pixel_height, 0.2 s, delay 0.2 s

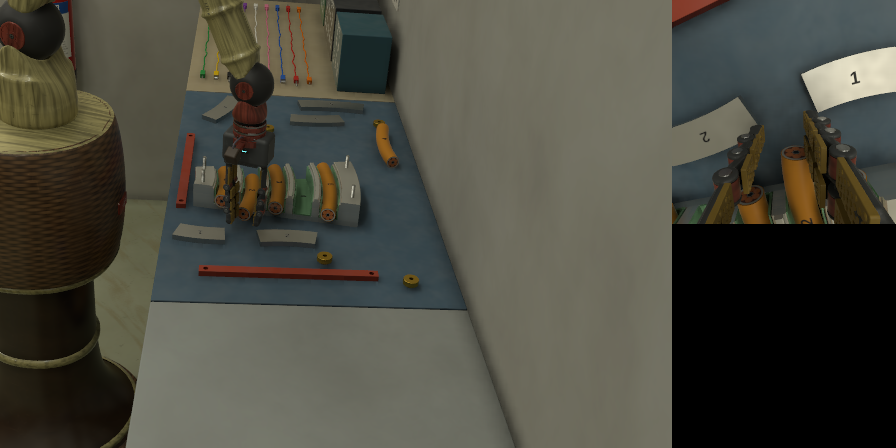R -98 887 1489, 0 100 0, -97 0 26, 40. Base. Camera 935, 5 51 86, 100 -10 0

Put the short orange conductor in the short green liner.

R248208048500495500500 B500500500
